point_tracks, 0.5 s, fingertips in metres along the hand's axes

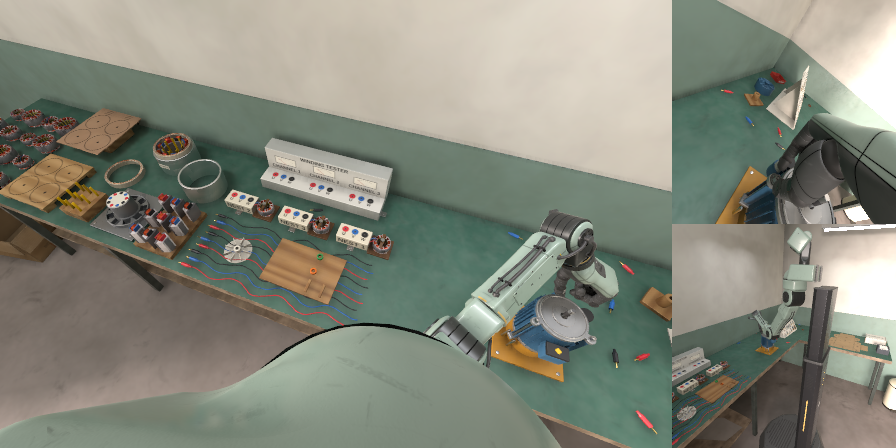R 601 170 770, 6 60 80, 93 25 -26, 7, tips 15 36 149, 21 70 150, 8 52 90, -13 48 80. Base. Head 19 54. Camera 924, 0 -58 -81
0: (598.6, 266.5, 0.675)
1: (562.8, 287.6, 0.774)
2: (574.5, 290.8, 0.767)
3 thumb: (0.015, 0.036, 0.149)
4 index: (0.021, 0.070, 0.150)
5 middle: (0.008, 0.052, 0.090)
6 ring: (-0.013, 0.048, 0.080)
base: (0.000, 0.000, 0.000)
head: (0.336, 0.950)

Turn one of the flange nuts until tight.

0: (591.4, 268.4, 0.672)
1: (558.1, 289.7, 0.770)
2: (566.9, 292.1, 0.765)
3 thumb: (0.020, 0.043, 0.149)
4 index: (0.021, 0.071, 0.150)
5 middle: (0.007, 0.052, 0.090)
base: (0.000, 0.000, 0.001)
head: (0.333, 0.950)
